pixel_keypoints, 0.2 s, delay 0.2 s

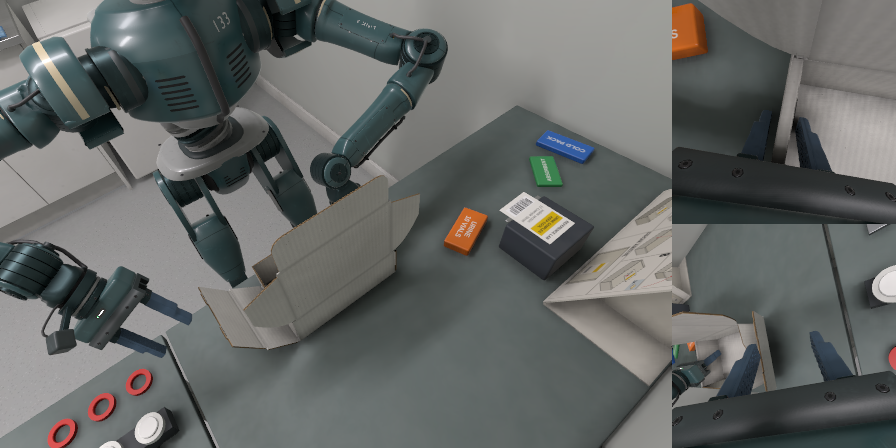R -262 173 618, 72 53 46, -63 77 11, 60. L 90 52 826, 48 73 49, -78 61 -14, 30. Base. Camera 701, -11 -63 -77

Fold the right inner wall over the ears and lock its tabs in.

R282647556368656544342713554 L517476512535550505553528505 B500500500
